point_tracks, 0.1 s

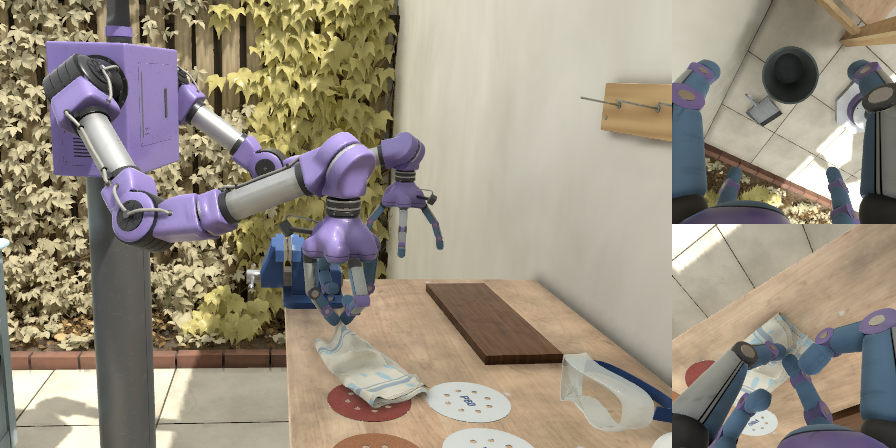R 6 160 1146, -3 98 22, 93 -5 36, 0, tips 0 -9 178, 34 0 133, 0 10 178, -34 0 132. L 191 53 1902, -3 98 22, -10 22 -97, 195, tips 0 110 179, 110 0 179, 0 -110 179, -110 0 179. Camera 1354, 3 -98 -22
0: (340.9, 248.1, 1.119)
1: (333.3, 314.9, 1.142)
2: (343.9, 313.7, 1.149)
3: (0.000, -0.009, 0.178)
4: (0.034, 0.000, 0.133)
5: (0.000, 0.010, 0.178)
6: (-0.034, 0.000, 0.132)
10: (402.8, 200.6, 1.876)
11: (400.5, 250.6, 1.798)
12: (400.8, 232.7, 2.007)
13: (0.000, 0.110, 0.179)
14: (0.110, 0.000, 0.179)
15: (0.000, -0.110, 0.179)
16: (-0.110, 0.000, 0.179)

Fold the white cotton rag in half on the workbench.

0: (338.3, 239.1, 1.111)
1: (330.6, 306.5, 1.133)
2: (341.3, 305.4, 1.141)
3: (0.000, -0.007, 0.177)
5: (0.000, 0.003, 0.174)
6: (-0.035, 0.000, 0.132)
10: (402.8, 200.6, 1.876)
11: (400.5, 250.6, 1.798)
12: (400.8, 232.6, 2.007)
